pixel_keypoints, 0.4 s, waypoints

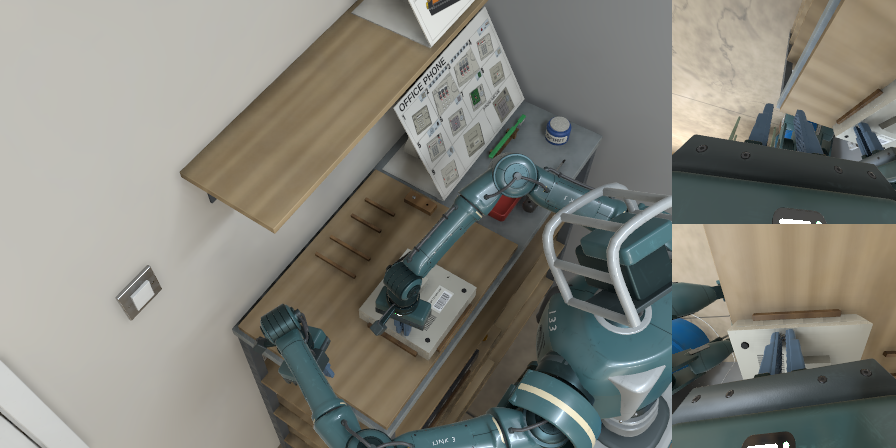R 150 232 1735, 8 57 82, -89 -33 32, 8. L -26 320 1595, 37 64 67, 45 -76 47, 30. Base. Camera 1639, -8 -56 -82

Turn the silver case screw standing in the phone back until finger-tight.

R566615501571656502563650501 L463685500 B500500500
